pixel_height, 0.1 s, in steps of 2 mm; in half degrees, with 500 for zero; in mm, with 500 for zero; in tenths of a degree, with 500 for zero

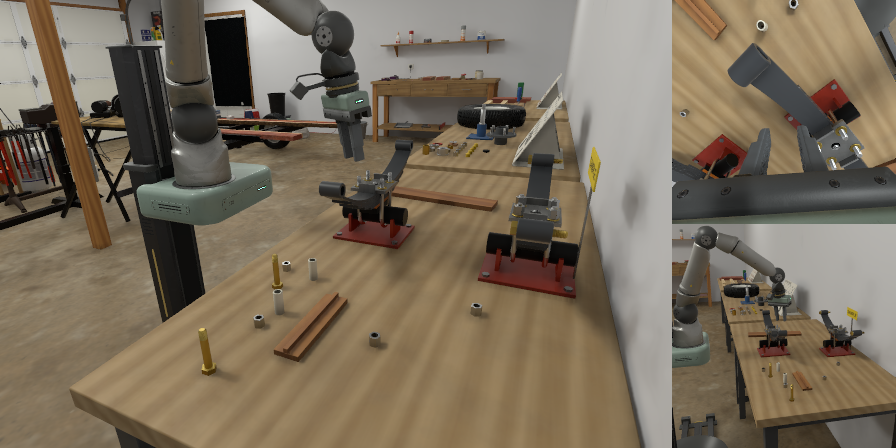R 30 178 834, 15 99 5, -47 3 88, 30. Base. Camera 1216, -1 37 93, 100 3 0

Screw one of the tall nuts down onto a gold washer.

R334161517497490504500 B500500500
